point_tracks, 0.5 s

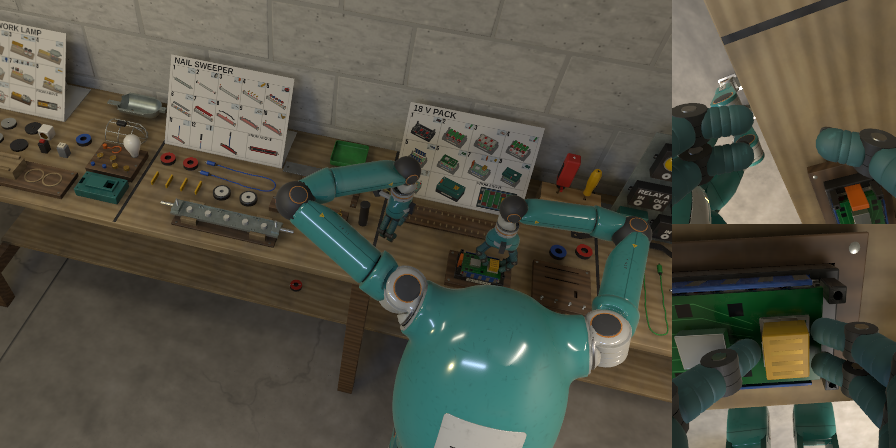R 458 114 1794, -3 65 76, 97 19 -13, 30, tips 0 -23 145, 12 24 147, -12 24 146. L 163 18 1723, -6 64 76, 57 -60 55, 33, tips 0 26 129, 12 -24 131, -12 -24 131. Base. Camera 1485, 6 -65 -76
0: (502.5, 236.0, 1.703)
1: (484.3, 260.7, 1.797)
2: (501.7, 264.1, 1.791)
3: (0.000, -0.023, 0.145)
4: (0.012, 0.024, 0.147)
5: (-0.012, 0.024, 0.146)
10: (399.5, 200.5, 1.632)
11: (398.5, 223.7, 1.738)
12: (388.6, 235.3, 1.708)
13: (0.000, 0.026, 0.129)
14: (0.012, -0.024, 0.131)
15: (-0.012, -0.024, 0.131)
base: (0.000, 0.000, 0.000)

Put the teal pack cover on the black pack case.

0: (503.8, 233.0, 1.694)
1: (484.7, 257.9, 1.788)
2: (503.6, 261.6, 1.781)
3: (0.000, -0.026, 0.146)
5: (-0.012, 0.025, 0.146)
10: (399.5, 200.5, 1.632)
11: (398.6, 223.7, 1.738)
12: (388.5, 235.4, 1.708)
